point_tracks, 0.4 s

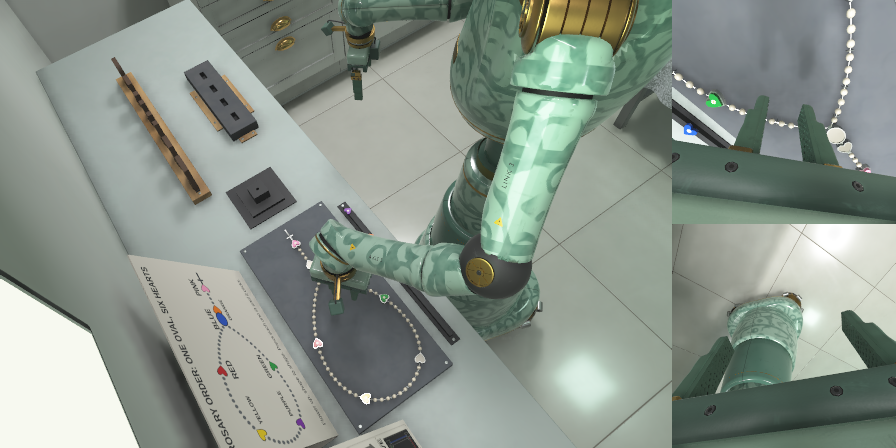R 69 -374 1295, 9 50 86, 21 -86 47, 110. L 19 141 1049, 9 50 86, -95 -22 22, 31. Base. Camera 1895, -9 -50 -86
0: (359.5, 39.2, 1.191)
1: (357.2, 95.9, 1.264)
2: (366.4, 59.5, 1.325)
10: (339.3, 266.2, 0.946)
11: (332.4, 287.6, 1.055)
12: (355.9, 293.7, 1.044)
base: (0.000, 0.000, 0.000)

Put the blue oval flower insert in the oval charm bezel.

10: (369.0, 220.7, 0.991)
11: (363.1, 240.8, 1.105)
12: (379.3, 256.0, 1.083)
